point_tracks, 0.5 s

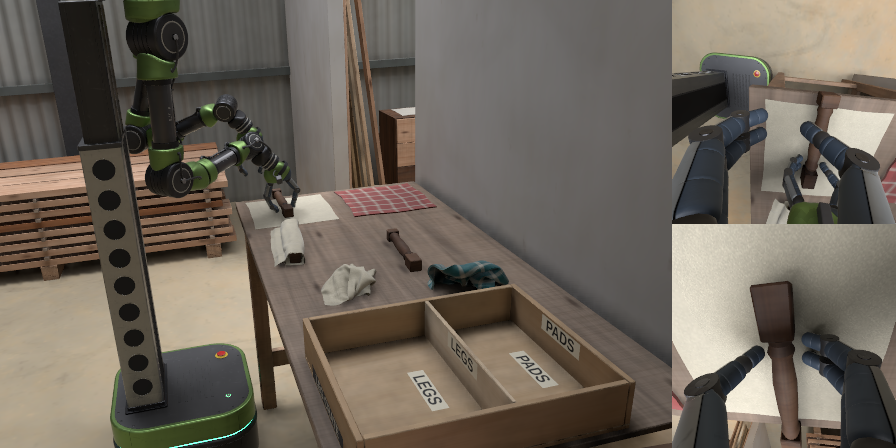R -176 -63 2087, 16 91 38, -95 24 -18, 40, tips 0 -30 145, 12 28 146, -12 27 146. L -292 -189 2171, 4 93 35, 96 -13 23, 36, tips 0 27 145, 12 -26 147, -12 -26 147. Base. Camera 685, -4 -94 -35
0: (275.9, 170.6, 2.041)
1: (291.5, 202.1, 2.092)
2: (274.2, 206.4, 2.081)
3: (0.000, -0.030, 0.145)
4: (0.012, 0.028, 0.146)
5: (-0.012, 0.027, 0.146)
10: (248.5, 135.5, 2.128)
11: (259.5, 168.3, 2.177)
12: (243.7, 170.1, 2.164)
13: (0.000, 0.027, 0.145)
14: (0.012, -0.026, 0.147)
15: (-0.012, -0.026, 0.147)
base: (0.000, 0.000, 0.000)

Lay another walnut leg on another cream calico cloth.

0: (275.6, 167.6, 2.038)
1: (290.1, 199.5, 2.088)
2: (275.0, 203.1, 2.078)
3: (0.000, -0.025, 0.145)
4: (0.012, 0.025, 0.146)
5: (-0.012, 0.026, 0.146)
10: (248.5, 136.7, 2.126)
11: (259.6, 169.6, 2.175)
12: (243.8, 171.4, 2.162)
